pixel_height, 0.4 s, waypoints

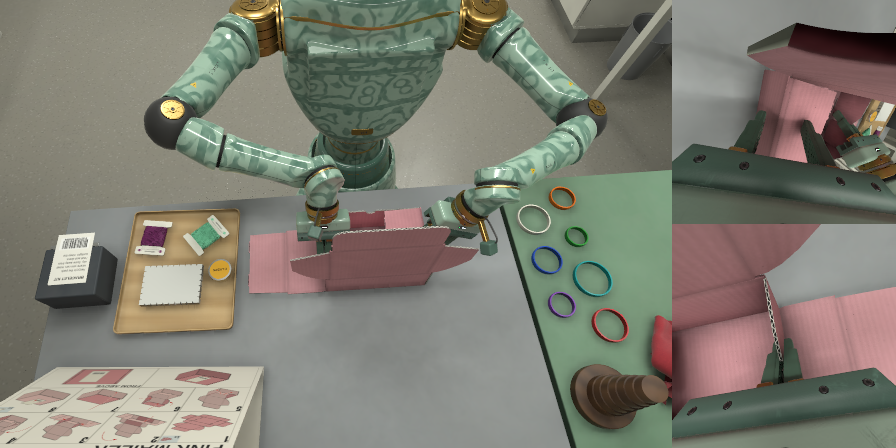R -12 885 350, 3 87 -50, -100 -1 -9, 3. L 203 823 363, -45 88 -16, -88 -47 -8, 50. Base. Camera 911, 1 89 45, 100 -2 0

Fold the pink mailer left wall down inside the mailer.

R323261019500499501497 L419247072496498463493 B500500500
